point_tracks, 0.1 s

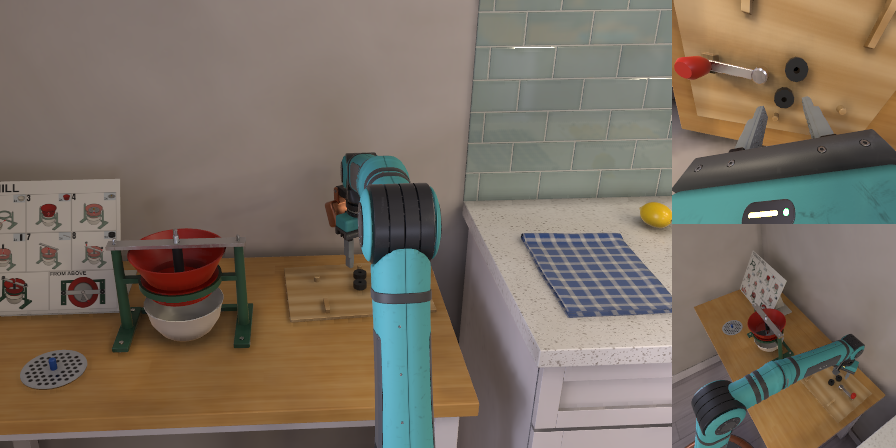R 57 82 1746, 0 90 44, -84 24 -49, 50. Camera 902, 0 -90 -44
0: (359.6, 212.0, 1.693)
1: (371.0, 253.8, 1.763)
2: (347.0, 261.5, 1.729)

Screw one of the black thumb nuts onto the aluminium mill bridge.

0: (359.5, 221.9, 1.704)
1: (370.8, 263.0, 1.773)
2: (346.9, 270.9, 1.739)
